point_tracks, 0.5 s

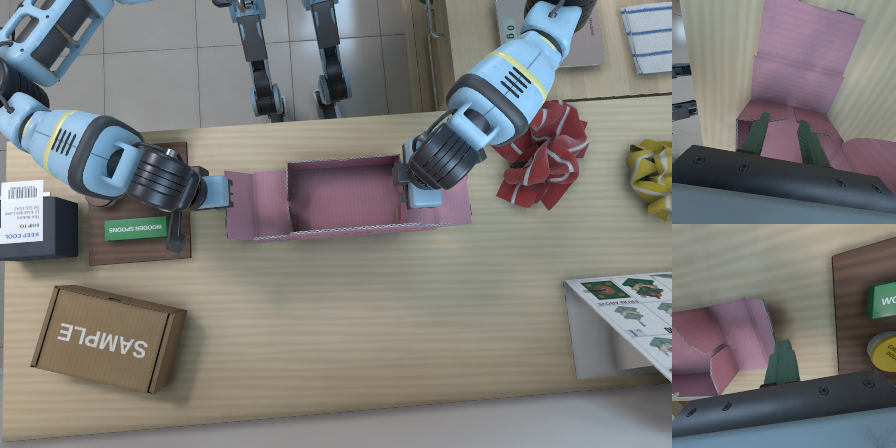R -219 -37 803, 14 11 98, -99 9 13, 0. L 132 -73 802, -10 10 99, 6 99 -9, 40. Base. Camera 860, 2 -12 -99
0: (188.5, 191.2, 0.685)
1: (223.8, 202.6, 0.802)
2: (213.7, 203.7, 0.805)
10: (424.9, 169.8, 0.683)
11: (406.6, 199.9, 0.799)
12: (404.1, 168.4, 0.805)
base: (0.000, 0.000, 0.000)

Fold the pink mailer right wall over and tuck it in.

0: (211.9, 194.3, 0.716)
1: (248.7, 204.3, 0.829)
2: (239.2, 205.4, 0.834)
10: (422.9, 173.1, 0.699)
11: (405.6, 202.3, 0.815)
12: (403.1, 171.5, 0.821)
base: (0.000, 0.000, 0.001)
